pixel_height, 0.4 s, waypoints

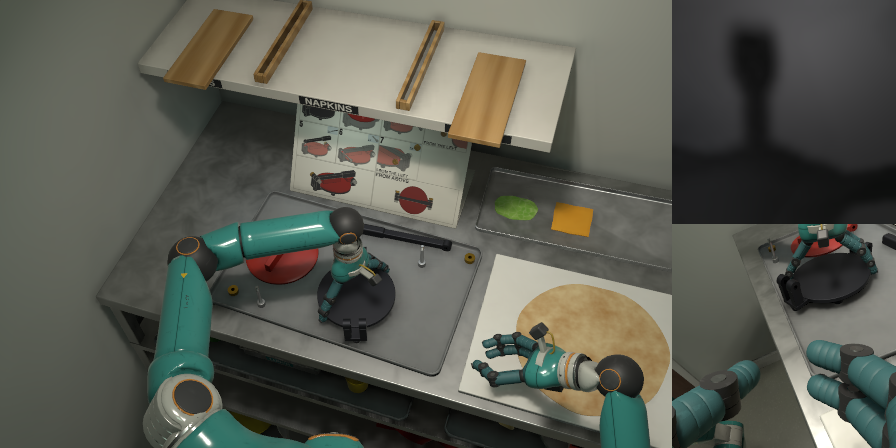R 178 1181 624, -77 47 43, 58 23 78, 28, tips 0 -23 145, 12 22 147, -12 22 147. L -64 1355 882, 0 100 -2, -72 -1 -69, 126, tips 0 89 136, 12 -92 135, -12 -89 136. Base. Camera 1374, -6 78 62, 100 7 0

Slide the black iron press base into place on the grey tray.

R486356194500500500501t500500500i500501500m500501500 L352293017500527500500t500478510i500512506m500514507 B500500500
